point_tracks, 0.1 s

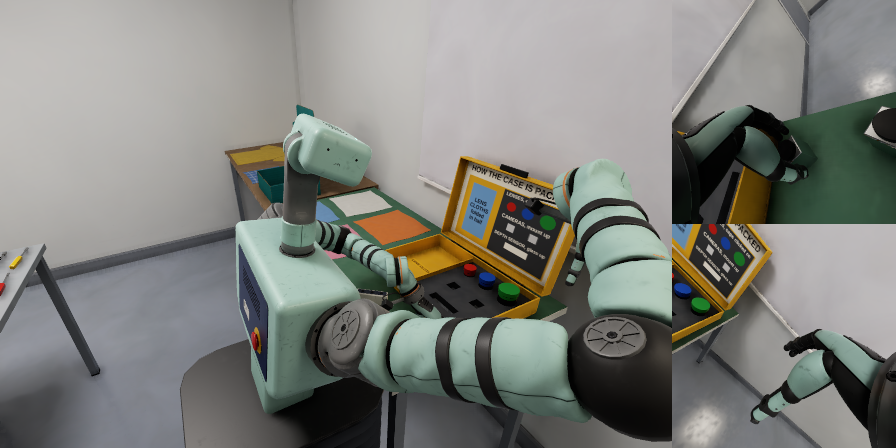R 441 84 611, 4 89 46, 90 -23 37, 81, tips 13 -10 103, 18 89 104, 3 90 105. L 249 302 951, 5 88 47, -89 -17 43, 50, tips 13 -9 105, 18 -71 106, 3 -71 105. Base. Camera 1556, -4 -89 -46
0: (610.7, 209.0, 0.556)
1: (569.5, 279.7, 0.593)
2: (606.4, 263.5, 0.629)
3: (0.013, -0.010, 0.103)
4: (0.018, 0.089, 0.104)
5: (0.003, 0.090, 0.105)
10: (430.3, 299.9, 0.895)
11: (414.3, 330.5, 0.966)
12: (440.1, 338.4, 0.936)
13: (0.013, -0.009, 0.105)
14: (0.018, -0.071, 0.106)
15: (0.003, -0.071, 0.105)
base: (0.000, 0.000, 0.000)

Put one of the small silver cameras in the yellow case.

0: (610.6, 208.9, 0.556)
1: (569.4, 279.7, 0.593)
2: (606.4, 263.5, 0.629)
10: (430.2, 299.9, 0.895)
11: (417.6, 331.5, 0.962)
12: (436.7, 337.3, 0.940)
13: (0.013, -0.020, 0.105)
14: (0.018, -0.061, 0.106)
15: (0.003, -0.060, 0.105)
